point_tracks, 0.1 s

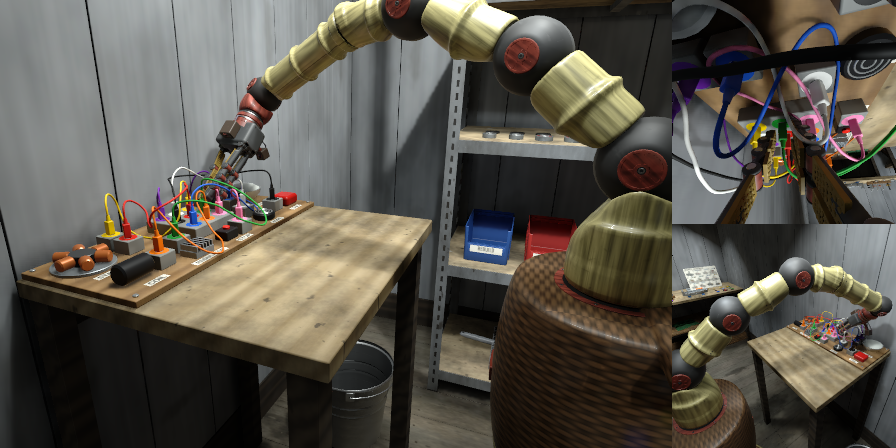R -271 -64 955, -37 86 -34, 84 16 -52, 21. Base. Camera 310, 0 -95 -31
0: (233.5, 147.8, 0.996)
1: (201.6, 191.8, 0.966)
2: (215.0, 194.2, 0.945)
base: (0.000, 0.000, 0.000)

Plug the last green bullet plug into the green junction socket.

0: (233.7, 142.2, 0.994)
1: (201.8, 186.1, 0.964)
2: (215.3, 188.4, 0.943)
